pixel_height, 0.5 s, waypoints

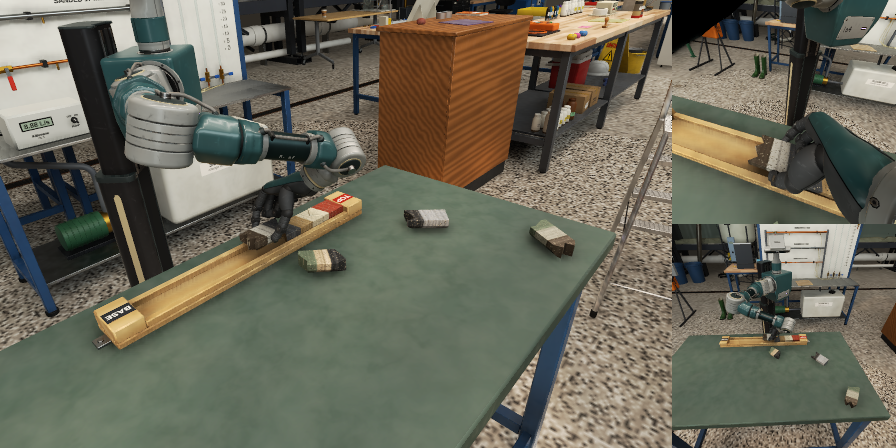R -155 450 783, -38 84 -39, -73 -1 69, 29, tips 15 16 125, 15 76 125, 6 45 63, -10 43 55, -22 42 51. Base. Camera 504, -1 49 87, 100 3 0

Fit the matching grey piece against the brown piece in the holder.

R269234040500500498484t503516498i501486498m500500500r500500500l500500500 B501500500
